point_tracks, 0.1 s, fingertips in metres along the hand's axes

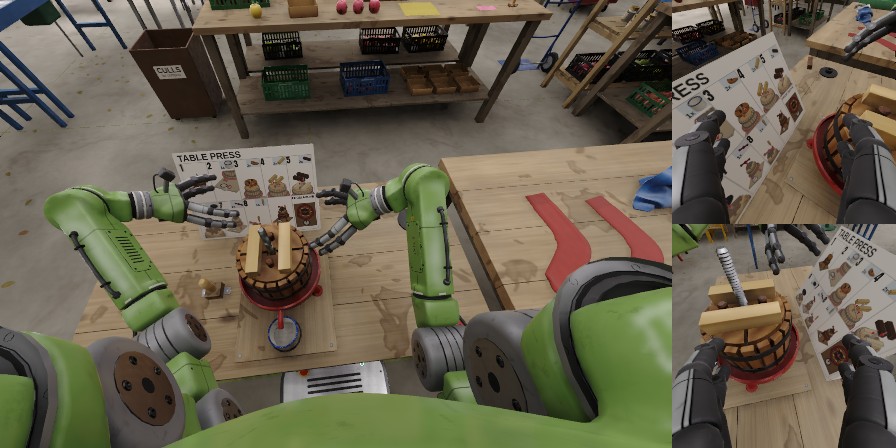R -35 -6 603, -81 27 52, 7 -84 54, 126, tips 18 -74 146, 18 73 147, -18 74 147, -18 -74 147. L -301 -62 633, 68 -14 72, 59 68 -43, 126, tips 18 74 147, 18 -74 147, -18 -74 147, -18 74 147. Base. Camera 759, 0 -54 -84
0: (363.0, 205.8, 0.541)
1: (317.9, 246.8, 0.564)
2: (323.7, 197.5, 0.643)
3 thumb: (0.018, -0.074, 0.146)
4 index: (0.018, 0.073, 0.147)
5 middle: (-0.018, 0.074, 0.147)
6 ring: (-0.018, -0.074, 0.147)
10: (165.4, 202.7, 0.547)
11: (231.2, 217.9, 0.602)
12: (209.6, 182.1, 0.665)
13 thumb: (0.018, 0.074, 0.147)
14 index: (0.018, -0.074, 0.147)
15 middle: (-0.018, -0.074, 0.147)
16 ring: (-0.018, 0.074, 0.147)
base: (0.000, 0.000, 0.000)

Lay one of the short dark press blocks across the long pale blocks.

0: (377.2, 201.0, 0.573)
1: (331.2, 235.4, 0.604)
2: (341.5, 190.9, 0.681)
3 thumb: (0.018, -0.073, 0.147)
4 index: (0.018, 0.074, 0.147)
5 middle: (-0.018, 0.074, 0.146)
10: (165.4, 202.6, 0.548)
11: (231.2, 217.8, 0.602)
12: (209.6, 182.1, 0.665)
